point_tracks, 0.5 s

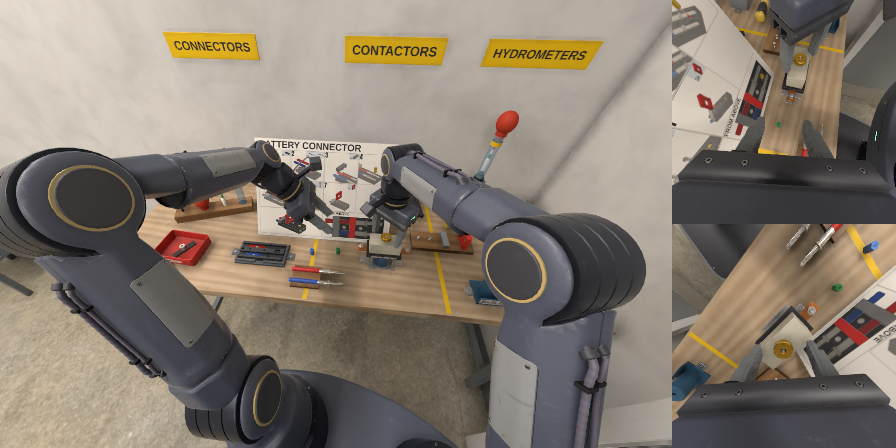R 135 30 654, 1 69 73, -69 -52 50, 64. L -22 -10 641, 61 53 59, 4 72 -69, 54. Base. Head 21 46. Camera 609, 0 -69 -72
0: (393.1, 200.2, 0.567)
1: (398.6, 243.0, 0.634)
2: (373.6, 225.9, 0.675)
10: (293.7, 191.5, 0.570)
11: (326.7, 229.7, 0.615)
12: (326.3, 209.6, 0.666)
base: (0.000, 0.000, 0.000)
head: (0.368, 0.802)

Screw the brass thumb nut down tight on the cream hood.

0: (396.7, 193.9, 0.551)
1: (402.5, 237.9, 0.619)
2: (376.2, 220.6, 0.660)
head: (0.370, 0.802)
